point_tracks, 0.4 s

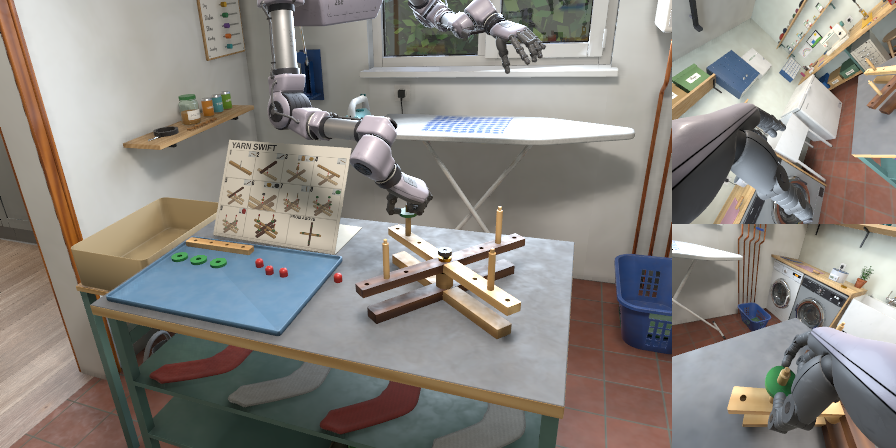R 181 -28 1346, 3 73 68, 99 -11 8, 22, tips 15 21 108, 23 72 110, 5 44 68, -12 41 60, -27 39 54. L 527 -461 1562, 39 91 11, -24 -2 97, 96, tips 15 12 123, 26 -105 124, 5 -106 125, -16 -106 122, -40 -102 103. Base. Camera 691, -7 -91 -41
0: (411.0, 173.7, 1.264)
1: (399.4, 212.8, 1.344)
2: (415.9, 211.0, 1.348)
3: (0.015, 0.021, 0.108)
4: (0.023, 0.072, 0.110)
5: (0.005, 0.044, 0.068)
6: (-0.012, 0.041, 0.060)
7: (-0.027, 0.039, 0.054)
10: (502.8, 23.9, 1.548)
11: (506.4, 68.8, 1.618)
12: (529.3, 58.0, 1.505)
13: (0.015, 0.012, 0.123)
14: (0.026, -0.105, 0.124)
15: (0.005, -0.106, 0.125)
16: (-0.016, -0.106, 0.122)
17: (-0.040, -0.102, 0.103)
base: (0.000, 0.000, 0.000)

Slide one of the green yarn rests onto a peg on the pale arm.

0: (410.9, 188.0, 1.279)
1: (400.2, 225.8, 1.359)
2: (414.9, 224.2, 1.362)
3: (0.016, 0.024, 0.108)
4: (0.023, 0.069, 0.110)
10: (502.8, 23.8, 1.548)
11: (506.4, 68.7, 1.618)
12: (529.3, 57.9, 1.505)
